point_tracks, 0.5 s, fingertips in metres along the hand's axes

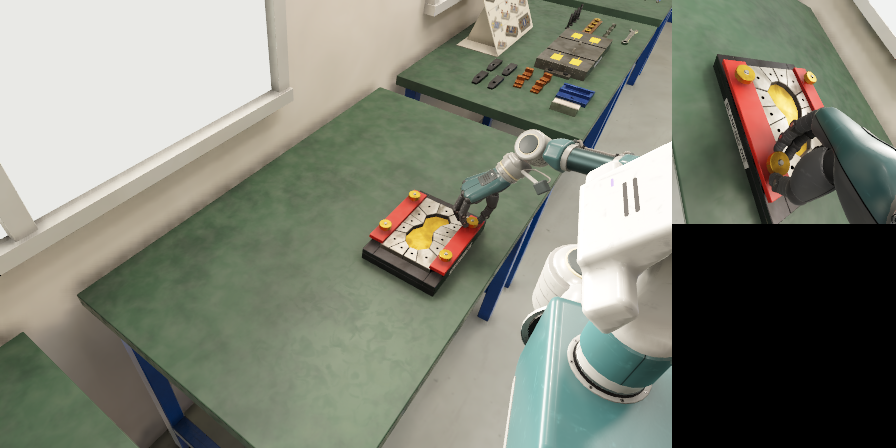R 332 -9 1152, -2 72 69, -100 5 -8, 22, tips 13 27 124, 23 64 125, 6 63 125, -10 40 59, -21 40 53. Base. Camera 1696, 2 -72 -69
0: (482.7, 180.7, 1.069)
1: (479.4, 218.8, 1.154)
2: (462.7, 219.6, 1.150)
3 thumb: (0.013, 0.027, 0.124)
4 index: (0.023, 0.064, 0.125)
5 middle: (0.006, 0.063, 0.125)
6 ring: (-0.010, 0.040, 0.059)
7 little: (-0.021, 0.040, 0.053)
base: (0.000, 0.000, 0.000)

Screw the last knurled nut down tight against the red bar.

0: (483.0, 180.9, 1.069)
1: (476.2, 221.6, 1.146)
2: (466.8, 216.9, 1.158)
3 thumb: (0.019, 0.047, 0.119)
4 index: (0.022, 0.055, 0.122)
5 middle: (0.005, 0.054, 0.121)
6 ring: (-0.010, 0.042, 0.057)
7 little: (-0.021, 0.041, 0.052)
